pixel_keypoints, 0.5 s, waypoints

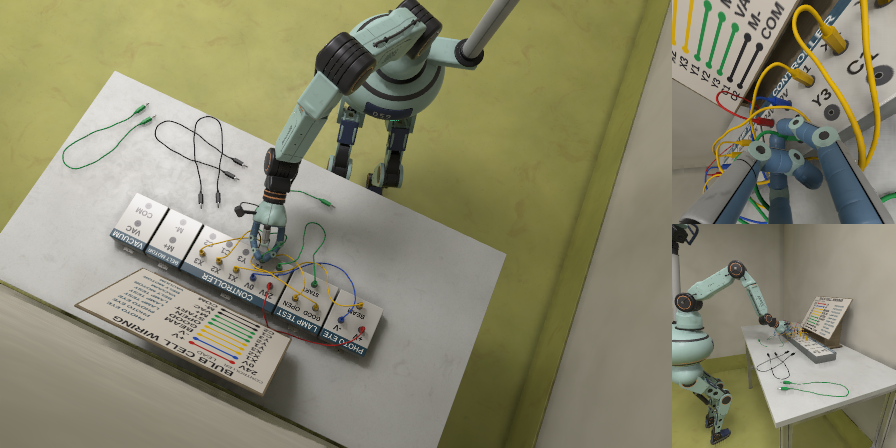R -195 86 1480, -21 96 18, 0 -18 98, 16, tips 0 29 102, 9 -6 144, -8 -5 145. Base. Camera 1531, 11 -30 -95

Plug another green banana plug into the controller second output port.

R435480490426546496427543486t500500500i490506497m510508497
